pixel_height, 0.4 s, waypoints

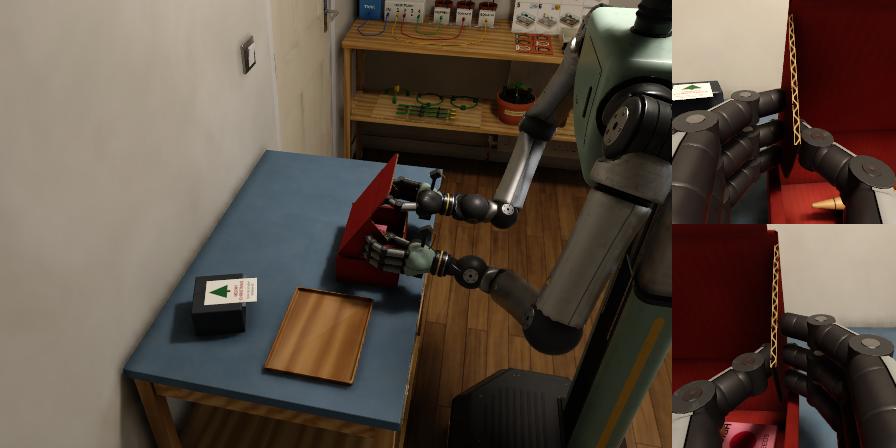R 117 853 1241, -98 -13 12, 13 -4 99, 0, tips 0 -10 143, 23 6 145, 0 5 145, -23 5 146. L 72 854 1037, -95 -10 30, 30 6 95, 0, tips 0 9 144, 23 -6 145, 0 -6 145, -23 -5 146. Base. Camera 977, -1 61 79, 100 1 0

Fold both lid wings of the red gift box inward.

R384195122501499500500t500499500i500501500m500501500r500501500 L370243124499501500500t500472482i500518492m500514494r500513494 B500500500
